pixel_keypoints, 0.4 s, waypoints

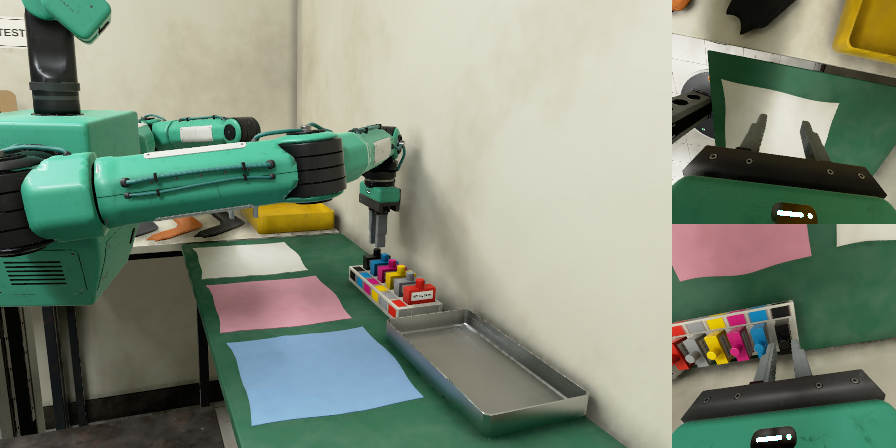R 89 34 1208, -2 97 24, -33 -23 91, 22. L -237 -27 1428, -2 97 25, 94 -6 33, 50. Base. Camera 428, 2 -97 -25

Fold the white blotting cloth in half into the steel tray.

R526425500530511499517503501 L406418500421486501394488501 B500500500
